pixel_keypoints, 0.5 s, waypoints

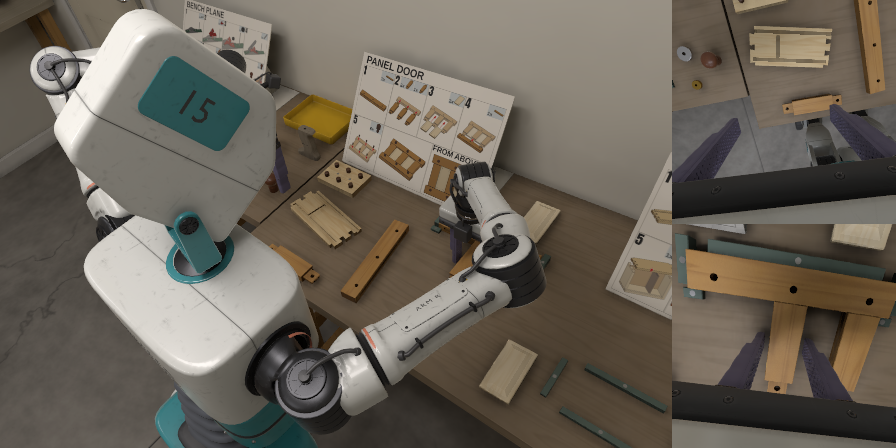R 299 87 1197, 15 66 74, 75 40 -52, 54. L -160 -111 1182, 15 67 73, 72 43 -54, 128. Base. Camera 994, -15 -66 -73

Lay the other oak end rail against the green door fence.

R634490481 L412359500 B500500500
